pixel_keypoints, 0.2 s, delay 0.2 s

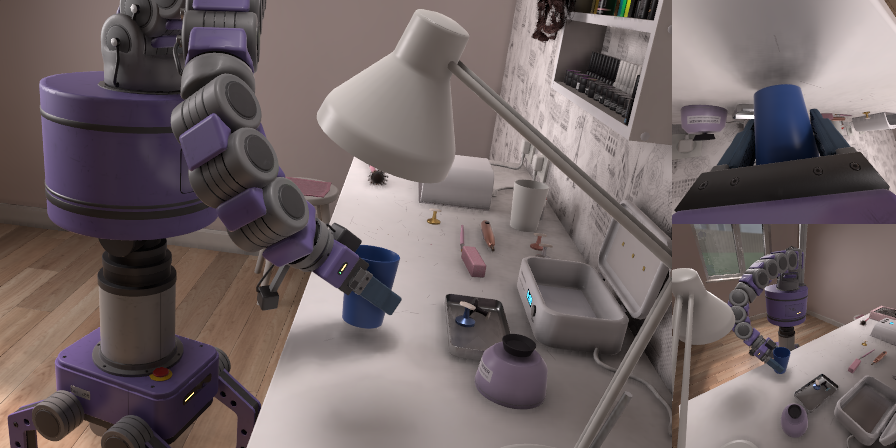R 52 95 914, 64 49 59, -52 -28 80, 70. Base. Camera 463, 9 -94 -34

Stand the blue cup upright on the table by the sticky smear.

R469575509545638516514602506
